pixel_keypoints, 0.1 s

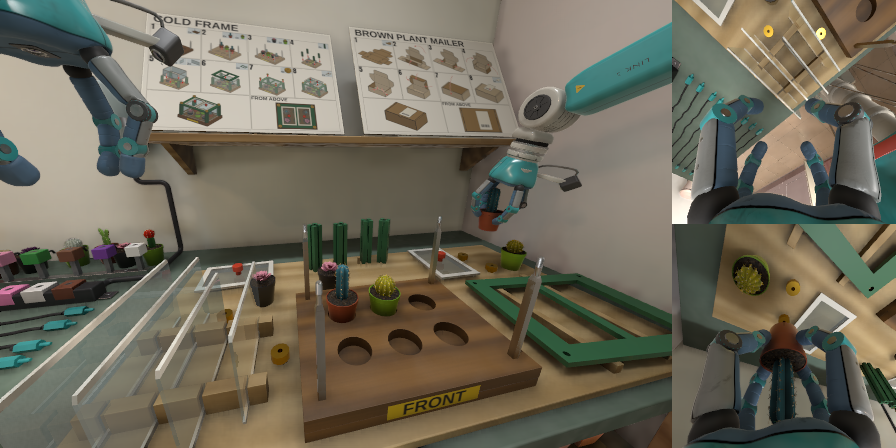R 352 -22 511, -17 86 48, -98 -18 -2, 41, tips 0 -28 123, 26 0 123, 0 27 122, -28 0 123. L -208 -47 176, 0 96 29, 97 -7 22, 63, tips 0 39 123, 38 0 123, 0 -38 123, -38 0 123. Base. Camera 1110, 0 -96 -29

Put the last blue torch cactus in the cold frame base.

R683384406659475414640469398t500508497i486500494m500489496r514500495 L172128501301408504164409498t500500500i500500500m500500500r500500500 B500500500
